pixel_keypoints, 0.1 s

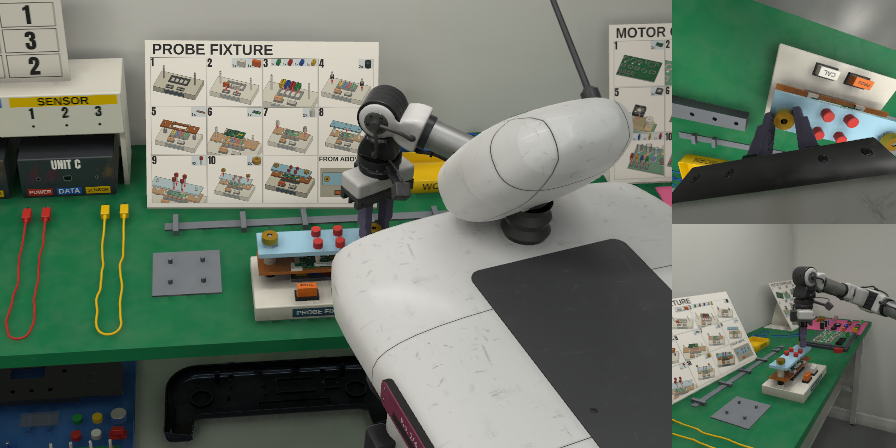R 62 8 1826, -4 80 61, -82 32 -47, 26. Camera 1205, 3 -80 -60

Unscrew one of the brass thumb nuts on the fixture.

R541416500546499500528513500
